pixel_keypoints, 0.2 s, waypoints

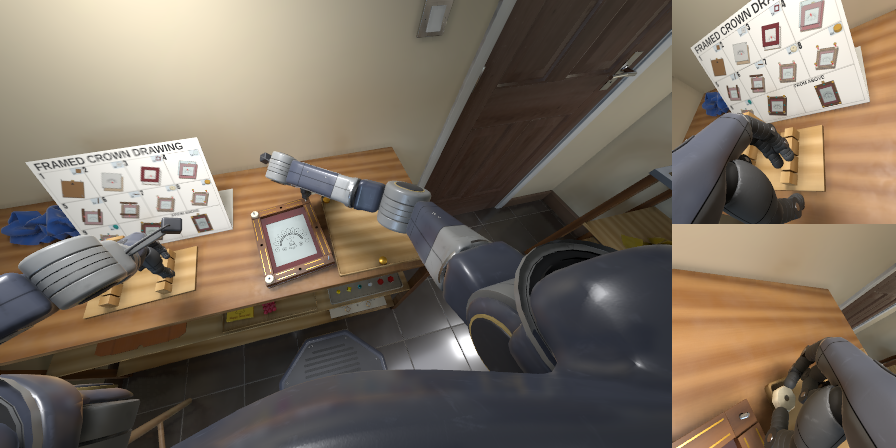R -78 -109 779, 0 54 84, 59 -68 44, 11, tips 17 28 106, 18 64 108, 6 44 66, -10 42 59, -21 41 53. L -378 90 495, 0 54 84, 68 62 -39, 35, tips 15 -22 124, 24 -71 125, 7 -72 125, -10 -40 66, -21 -39 60. Base. Head -13 57. Camera 1467, 0 -54 -84

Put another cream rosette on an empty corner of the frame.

R466415497468456501472451495t500501499i500496498m500500500r500499500l500500500 L286520500335574497325545503t500500500i500500500m500499500l500500499 B500500500 E500500
